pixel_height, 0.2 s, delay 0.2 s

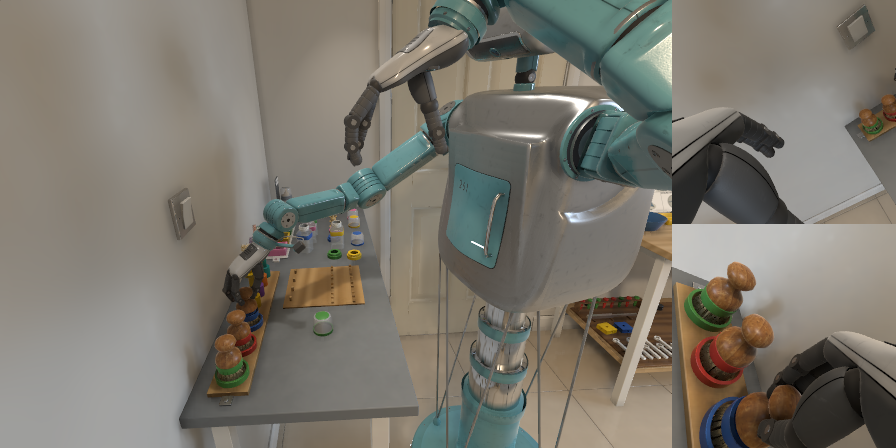R -250 474 733, -15 99 4, -75 -9 -66, 19, tips 15 28 124, 24 61 125, 6 63 125. L 76 78 447, 0 100 0, 98 0 21, 96, tips 15 12 123, 21 -106 124, 4 -106 125. Base. Camera 570, -2 37 93, 100 5 0

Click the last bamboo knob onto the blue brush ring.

R244297093500500500485t501512497i499495498m500495498 L398148491 B500500500
